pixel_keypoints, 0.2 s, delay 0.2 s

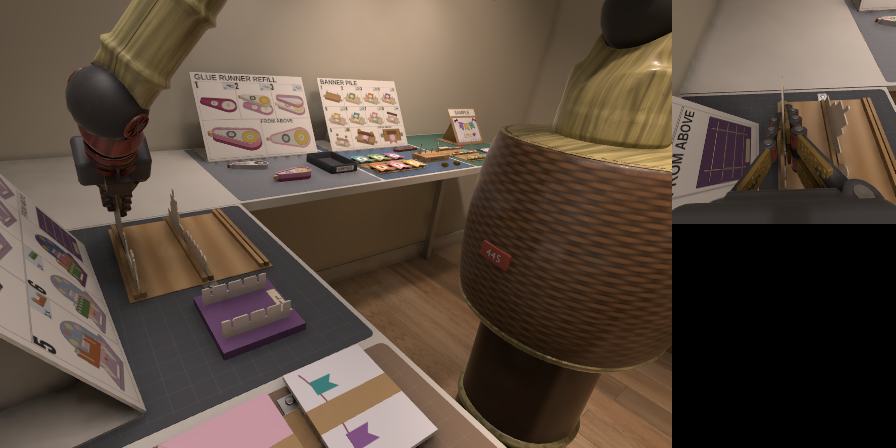R -388 -38 652, -46 37 81, 82 -18 54, 1. Camera 356, 8 -91 -42

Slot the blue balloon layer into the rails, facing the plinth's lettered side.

R294389420289448434299446430
